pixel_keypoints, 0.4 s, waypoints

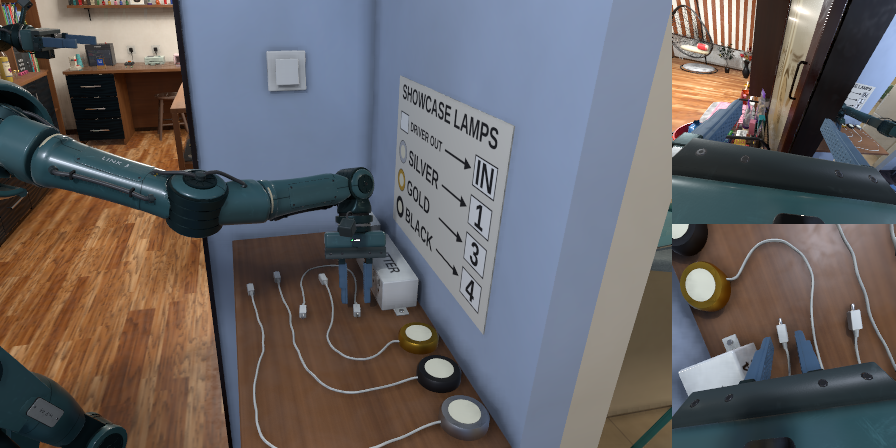R 37 135 933, 2 100 4, -100 2 -5, 31. L -639 -458 1255, 100 4 7, 5 40 -91, 110. Base. Camera 1400, 0 -91 -42

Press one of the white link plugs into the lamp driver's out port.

R517518500531612500507614500 L198223500 B500500500
